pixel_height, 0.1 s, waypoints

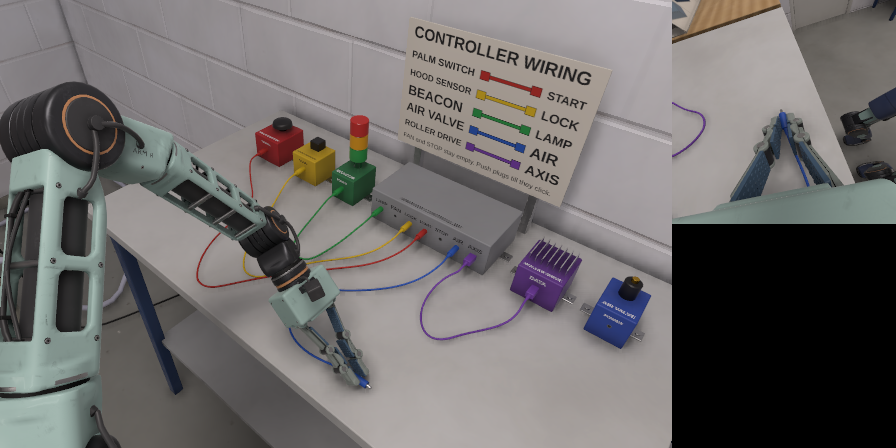R 33 731 476, 54 70 -47, -66 0 -75, 12. Base. Camera 755, 0 65 76, 100 0 0

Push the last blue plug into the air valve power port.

R376350072500500500488 B500500500
